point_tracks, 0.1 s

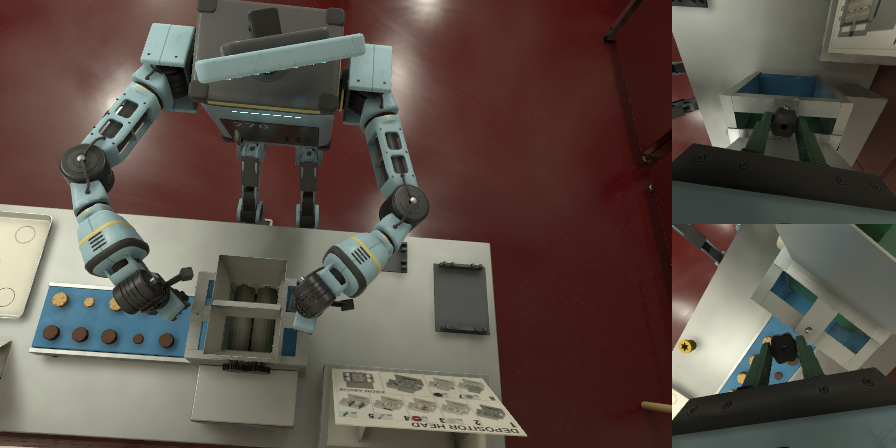R -382 184 1221, 11 22 97, 71 66 -23, 34. L -77 225 1228, -15 37 92, -23 89 -40, 34. Base. Camera 1506, 7 -40 -91
0: (156.1, 294.4, 1.105)
1: (171.5, 290.7, 1.228)
2: (185.6, 306.0, 1.215)
10: (308.8, 303.8, 1.118)
11: (301.0, 325.2, 1.218)
12: (306.6, 304.2, 1.239)
base: (0.000, 0.000, 0.000)

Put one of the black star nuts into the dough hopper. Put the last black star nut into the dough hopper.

0: (169.2, 303.7, 1.099)
1: (186.1, 303.4, 1.218)
2: (192.4, 308.3, 1.214)
10: (308.6, 303.7, 1.119)
11: (302.7, 318.4, 1.225)
12: (304.8, 310.6, 1.233)
